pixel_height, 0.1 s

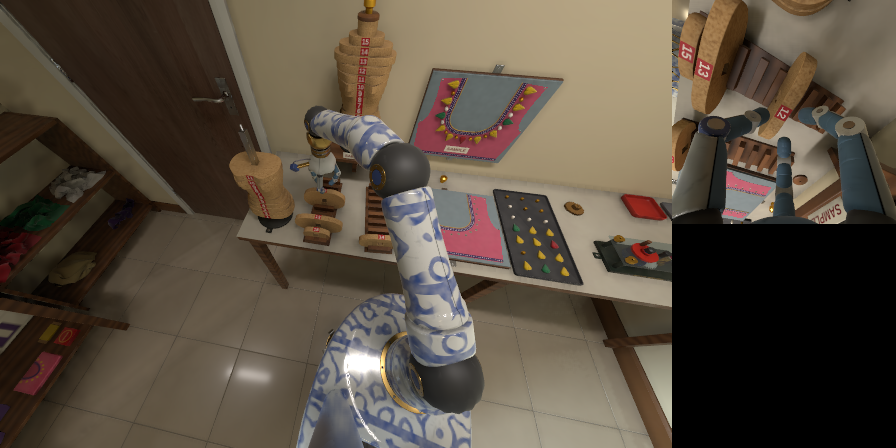R -44 605 552, 1 100 3, 17 -3 98, 38, tips 0 -27 147, 24 14 146, -23 14 147. Base. Camera 742, 0 85 53, 100 0 0

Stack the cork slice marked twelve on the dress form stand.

R323185127497500501501i500500500m500500500 B500500500
